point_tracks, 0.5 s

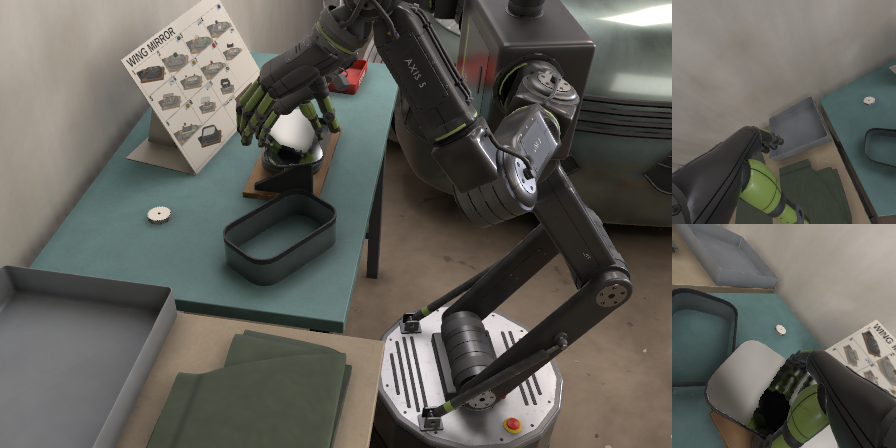R -95 -182 1535, -2 78 62, -97 13 -19, 96, tips 14 -13 122, 21 113 120, 4 110 123, -12 113 117, -28 105 102. L -62 -133 980, -1 77 64, 100 -4 6, 96, tips 15 12 123, 21 -106 124, 4 -106 125, -13 -107 122, -28 -104 102. Base. Camera 1791, 1 -77 -63
0: (289.3, 88.0, 1.461)
1: (317.1, 135.3, 1.546)
2: (263.9, 141.2, 1.525)
3: (0.014, -0.013, 0.122)
4: (0.021, 0.113, 0.120)
5: (0.004, 0.110, 0.123)
6: (-0.012, 0.113, 0.117)
7: (-0.028, 0.105, 0.102)
10: (286.6, 44.1, 0.904)
11: (332.1, 124.2, 0.984)
12: (247.3, 127.3, 0.976)
13: (0.015, 0.012, 0.123)
14: (0.021, -0.106, 0.124)
15: (0.004, -0.106, 0.125)
16: (-0.013, -0.107, 0.122)
17: (-0.028, -0.104, 0.102)
base: (0.000, 0.000, 0.000)

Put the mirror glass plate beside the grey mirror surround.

0: (280.2, 120.2, 1.363)
1: (307.4, 164.3, 1.461)
2: (258.1, 182.1, 1.410)
3: (0.014, 0.027, 0.124)
4: (0.020, 0.081, 0.127)
5: (0.005, 0.093, 0.125)
6: (-0.012, 0.107, 0.119)
10: (287.1, 43.9, 0.904)
11: (332.4, 124.1, 0.984)
12: (247.6, 127.0, 0.976)
